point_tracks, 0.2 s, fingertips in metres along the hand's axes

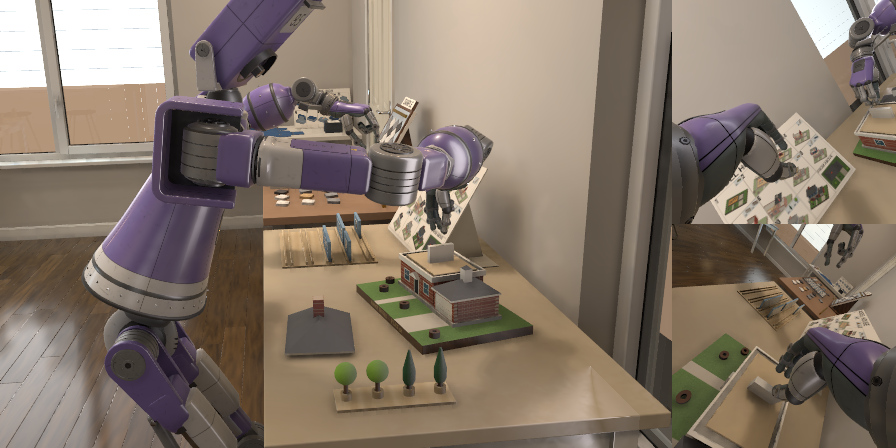R 234 4 1518, 5 96 29, -35 -25 90, 18, tips 15 30 125, 24 63 125, 6 63 125, -10 41 66. L 89 -217 1792, 43 89 14, -87 37 33, 13, tips 15 -27 125, 15 -66 126, 7 -44 74, -10 -40 66. Base. Camera 592, -2 -96 -27
0: (438.7, 172.8, 1.483)
1: (443.3, 227.1, 1.501)
2: (435.0, 222.7, 1.535)
3 thumb: (0.015, 0.030, 0.125)
4 index: (0.024, 0.063, 0.125)
5 middle: (0.006, 0.063, 0.125)
6 ring: (-0.010, 0.041, 0.066)
10: (349.1, 99.9, 1.776)
11: (362.9, 143.8, 1.798)
12: (373.9, 138.7, 1.787)
13 thumb: (0.015, -0.027, 0.125)
14 index: (0.015, -0.066, 0.126)
15 middle: (0.007, -0.044, 0.074)
16 ring: (-0.010, -0.040, 0.066)
base: (0.000, 0.000, 0.000)

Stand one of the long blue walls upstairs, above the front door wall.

0: (438.7, 172.5, 1.483)
1: (443.3, 226.8, 1.501)
2: (435.0, 222.4, 1.535)
3 thumb: (0.015, 0.029, 0.124)
10: (349.1, 99.8, 1.776)
11: (362.9, 143.7, 1.798)
12: (373.9, 138.6, 1.787)
14 index: (0.015, -0.067, 0.126)
16 ring: (-0.010, -0.040, 0.065)
